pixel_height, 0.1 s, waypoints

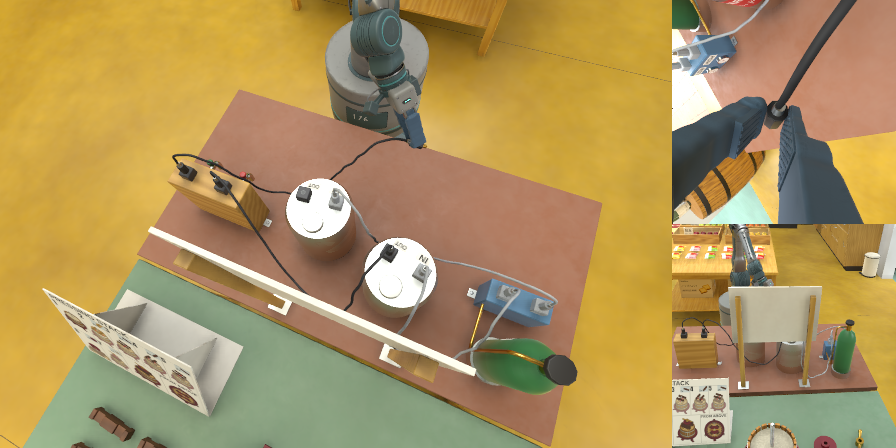R 125 705 461, 37 84 -40, -24 50 83, 18. Base. Camera 980, -8 94 33, 100 9 0

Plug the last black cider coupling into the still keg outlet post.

R397134319485497521483 B500499500
